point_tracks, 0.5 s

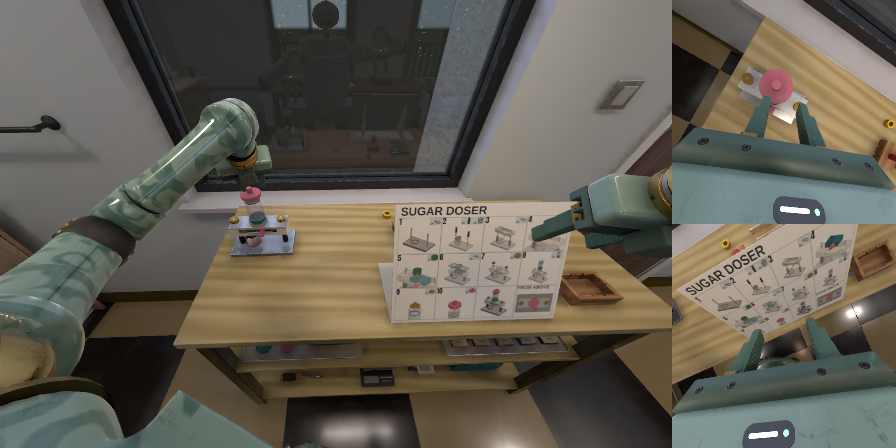R 330 18 317, 8 33 94, 98 14 -13, 60. L -217 -102 584, -17 33 93, 94 -23 25, 36. Base. Camera 570, 0 -75 -67
0: (685.5, 199.0, 0.204)
1: (536.8, 231.3, 0.323)
2: (599.9, 239.5, 0.312)
10: (241.4, 155.6, 0.472)
11: (262.6, 181.7, 0.591)
12: (240.3, 185.7, 0.576)
base: (0.000, 0.000, 0.000)

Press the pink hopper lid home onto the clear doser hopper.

0: (685.9, 198.8, 0.204)
1: (537.0, 231.1, 0.323)
2: (600.1, 239.3, 0.312)
10: (257.9, 162.8, 0.421)
11: (286.3, 191.0, 0.536)
12: (262.8, 190.9, 0.536)
